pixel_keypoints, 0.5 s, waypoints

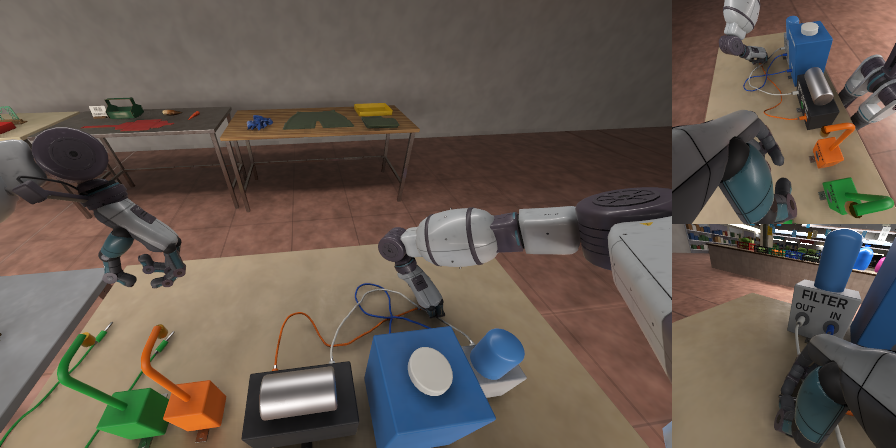R 308 263 780, 37 63 68, 26 64 -72, 0, tips 24 47 133, 28 67 135, 9 54 89. L -381 122 477, -28 93 23, -88 -15 -45, 10, tips 24 -37 133, 26 -80 135, 9 -54 93. Base. Camera 1548, 0 -76 -65

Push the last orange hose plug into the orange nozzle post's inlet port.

R591588511593608510596616510t502510495i502491495m500500494 L315507505298590500320591505t500500500m500500499 B500500500
